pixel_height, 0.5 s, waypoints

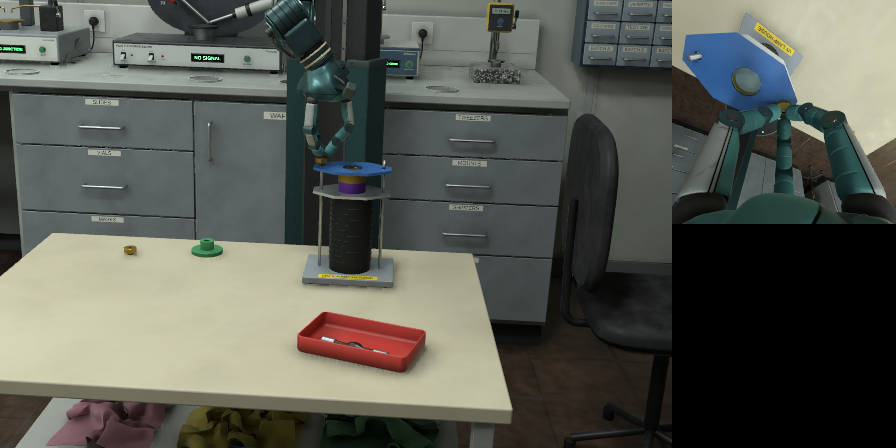R -15 354 1601, -1 100 0, -100 -1 1, 7, tips 0 -13 152, 9 5 151, -10 6 151. Base. Camera 602, 1 30 95, 100 -3 0

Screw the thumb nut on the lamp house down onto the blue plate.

R321153237500527499508t500497501i504502502m497502502 B500500500
